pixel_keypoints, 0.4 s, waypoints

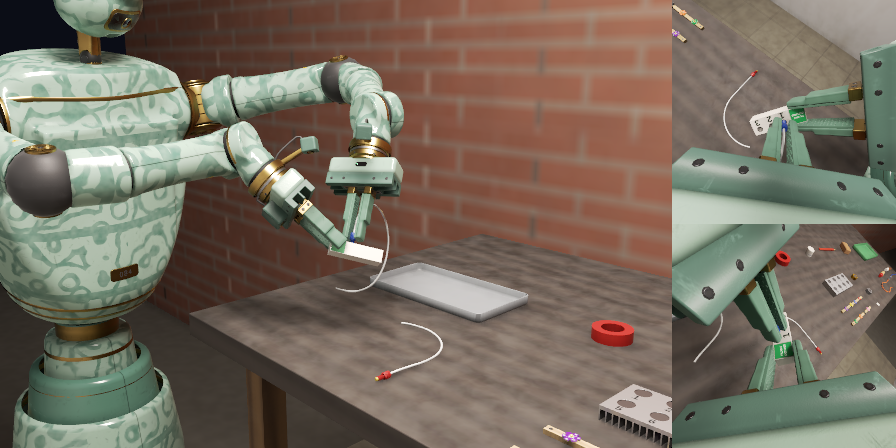R -1 28 1081, 73 68 -8, 17 -28 -94, 24. L 28 13 1095, -19 92 -35, -92 -4 39, 9. Camera 436, -1 -97 -24

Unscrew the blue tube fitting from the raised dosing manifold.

R442447500497528489500523511 L530409499511508491523514508
